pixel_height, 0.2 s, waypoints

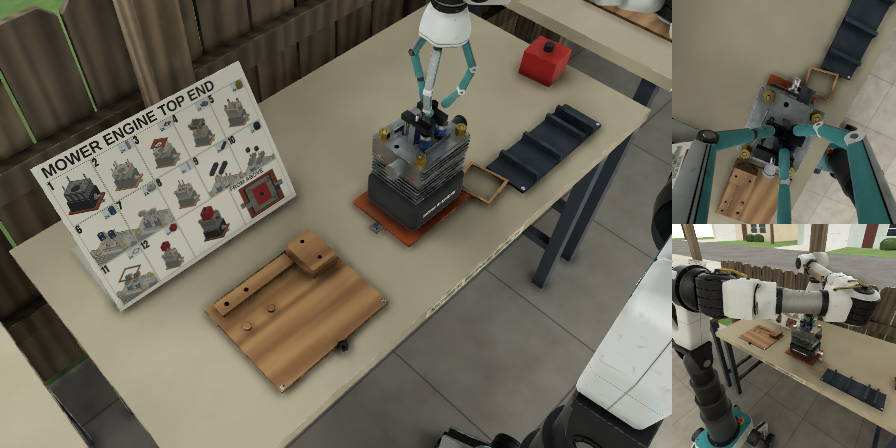R 175 772 887, 0 100 0, 61 0 -79, 30, tips 0 -21 199, 19 10 199, -18 11 199. Base. Camera 1024, 0 79 62, 100 0 0

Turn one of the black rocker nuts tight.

R433102252500446500490t500507499i492496498m508494498 B500499500
